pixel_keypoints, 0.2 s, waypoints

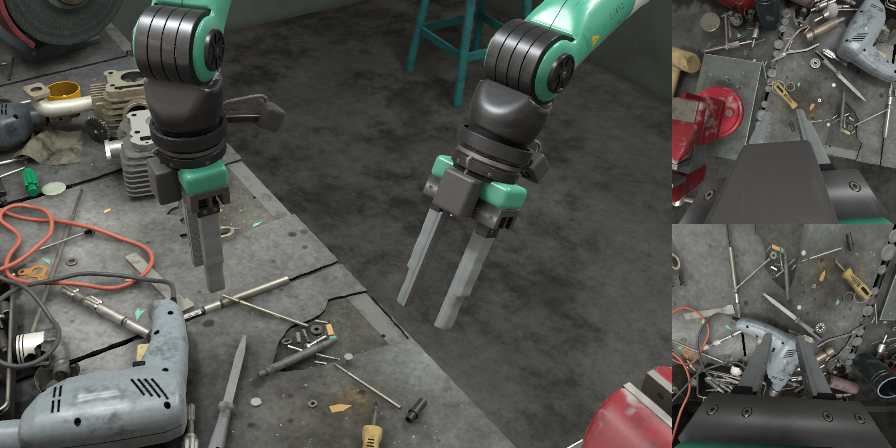R -132 44 843, 1 80 60, 45 53 -72, 35. L 88 77 785, -34 90 26, -72 -43 55, 35. Base. Camera 721, 1 -80 -60

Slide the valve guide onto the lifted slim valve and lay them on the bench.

R327413540346536535341582529 L635444508568595508613634510 B500500500
